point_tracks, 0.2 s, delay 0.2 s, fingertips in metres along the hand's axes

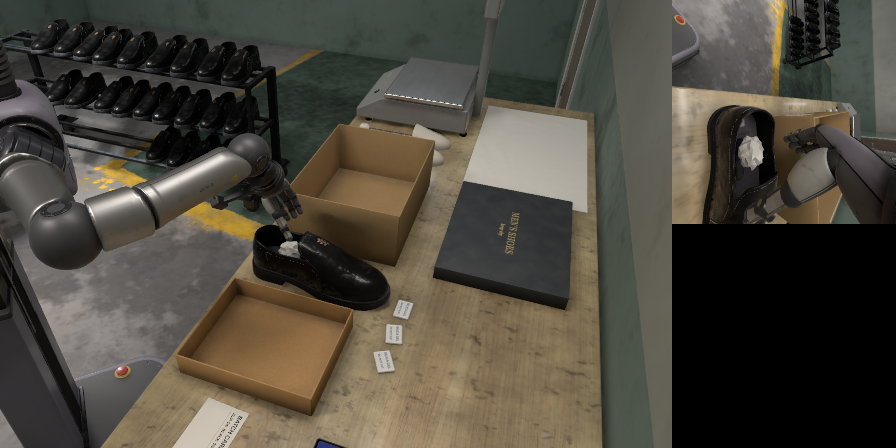R -90 3 1033, 39 83 39, -7 -39 92, 81, tips 13 -11 103, 18 89 104, 3 90 105, -11 90 102. Camera 750, 1 -80 -60
0: (259.6, 169.3, 0.986)
1: (287.4, 235.4, 0.986)
2: (288.1, 214.3, 1.079)
3 thumb: (0.013, -0.011, 0.103)
4 index: (0.018, 0.089, 0.104)
5 middle: (0.003, 0.090, 0.105)
6 ring: (-0.011, 0.090, 0.102)

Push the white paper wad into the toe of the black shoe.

0: (259.6, 168.7, 0.983)
1: (298.5, 229.0, 0.980)
2: (282.9, 218.7, 1.071)
3 thumb: (0.013, -0.012, 0.103)
5 middle: (0.003, 0.089, 0.105)
